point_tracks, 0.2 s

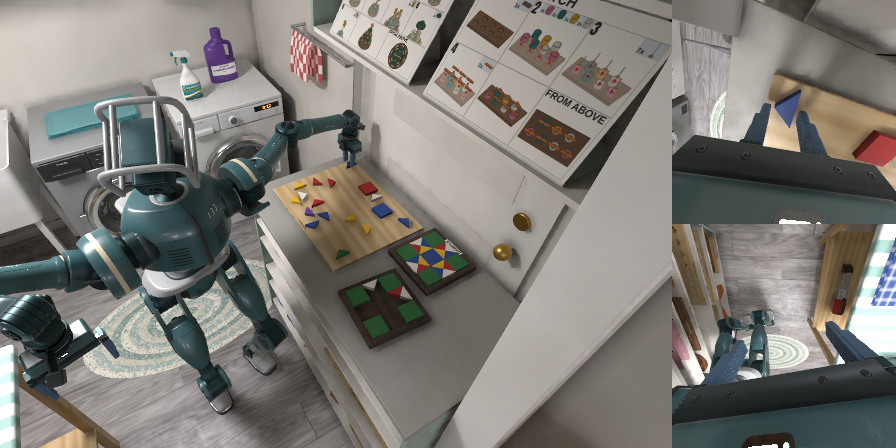R -509 300 804, 0 70 71, -70 51 -50, 110. L 57 -279 1758, -1 70 71, 60 58 -56, 37. Base. Camera 1099, 0 -70 -72
0: (53.5, 342.4, 0.718)
1: (114.9, 349.7, 0.836)
2: (49.3, 394.4, 0.771)
10: (348.8, 136.8, 1.672)
11: (351.8, 163.1, 1.742)
12: (343.9, 156.8, 1.774)
base: (0.000, 0.000, 0.000)

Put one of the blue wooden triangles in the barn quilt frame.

0: (53.6, 342.4, 0.718)
1: (114.9, 349.7, 0.836)
2: (49.4, 394.5, 0.771)
10: (348.8, 137.5, 1.675)
11: (351.8, 163.8, 1.745)
12: (343.9, 157.5, 1.776)
